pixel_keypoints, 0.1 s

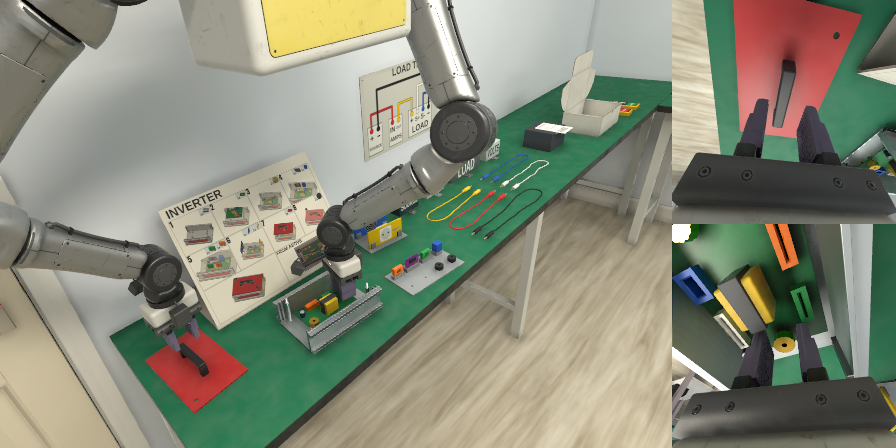R 19 153 1011, 10 85 51, -48 -41 78, 28. L -313 228 872, 10 85 51, 67 -44 59, 34. Base. Camera 694, -10 -85 -52

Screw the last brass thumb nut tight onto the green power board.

R502532501516599507499590495 L328597500 B500500500
